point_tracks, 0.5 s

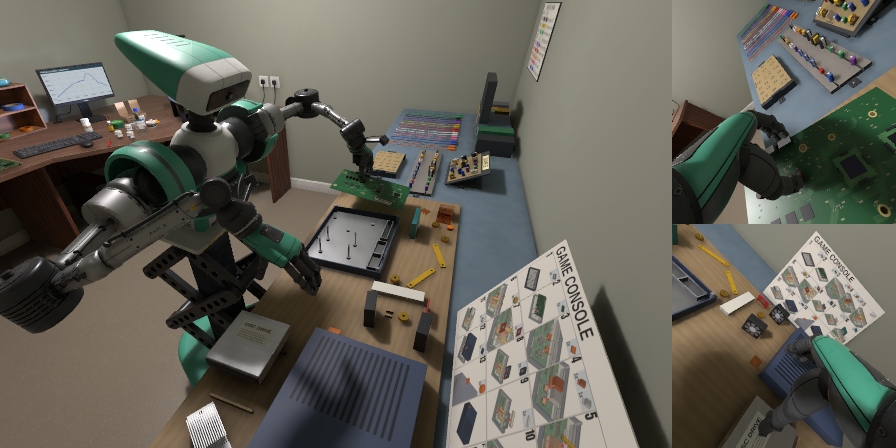R -98 110 670, 1 84 55, 98 9 -15, 96, tips 15 -12 123, 21 106 124, 4 106 125, -13 107 122, -28 104 102. L 106 -181 1226, 1 84 54, -37 50 -78, 56, tips 16 -12 125, 24 -83 125, 7 -83 125, -10 -42 56, -22 -41 51. Base. Camera 644, -1 -83 -55
0: (280.8, 228.4, 0.604)
1: (259.3, 274.1, 0.679)
2: (314.5, 280.6, 0.661)
3: (0.015, -0.012, 0.123)
4: (0.021, 0.106, 0.124)
5: (0.004, 0.106, 0.125)
6: (-0.013, 0.107, 0.122)
7: (-0.028, 0.104, 0.102)
10: (365.0, 142.7, 1.162)
11: (360.5, 178.3, 1.197)
12: (366.7, 170.4, 1.256)
13: (0.016, -0.012, 0.125)
14: (0.024, -0.083, 0.125)
15: (0.007, -0.083, 0.125)
16: (-0.010, -0.042, 0.056)
17: (-0.022, -0.041, 0.051)
base: (0.000, 0.000, 0.000)

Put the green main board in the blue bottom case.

0: (280.8, 228.6, 0.604)
1: (259.3, 274.4, 0.678)
2: (314.5, 280.8, 0.661)
10: (364.0, 147.1, 1.121)
11: (358.1, 182.5, 1.164)
12: (368.6, 177.1, 1.202)
13: (0.018, -0.048, 0.115)
14: (0.022, -0.063, 0.122)
15: (0.005, -0.065, 0.120)
16: (-0.010, -0.043, 0.056)
17: (-0.021, -0.041, 0.052)
